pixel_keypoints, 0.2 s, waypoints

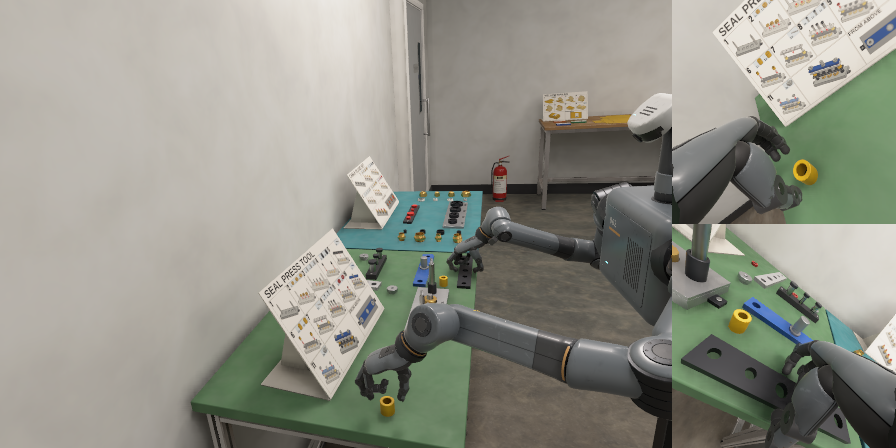R 461 167 1571, 9 94 33, -89 -6 44, 32, tips 17 13 110, 27 79 111, 6 44 75, -13 40 67. L 107 360 943, 9 94 33, 94 3 -34, 47, tips 17 -15 124, 26 -79 125, 6 -79 125, -13 -40 67. Base. Camera 721, -10 -94 -33

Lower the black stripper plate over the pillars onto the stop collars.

R627523501637570499619568502t500500500i500500500m500500500r500500500 L545678500566752499533744501t500500500i500500500m500500500r500500500 B500500500
